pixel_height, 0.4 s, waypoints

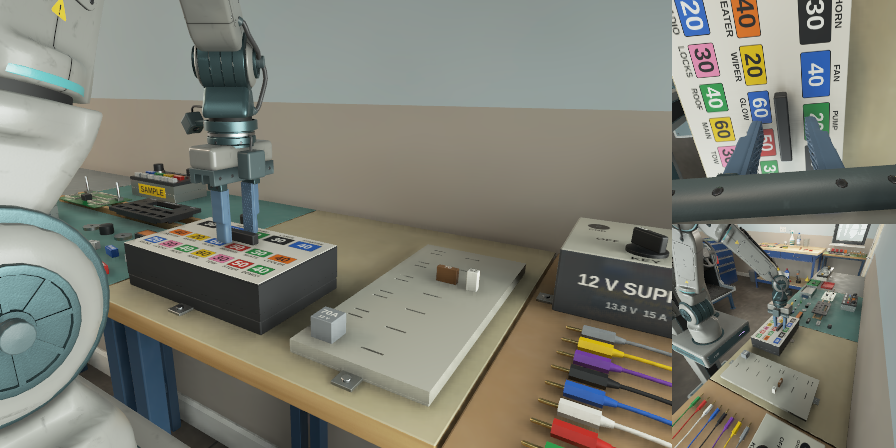R -139 193 619, 0 100 0, 56 0 83, 40. Base. Camera 275, 0 29 96, 100 0 0

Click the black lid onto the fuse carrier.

R248176157 B500500500
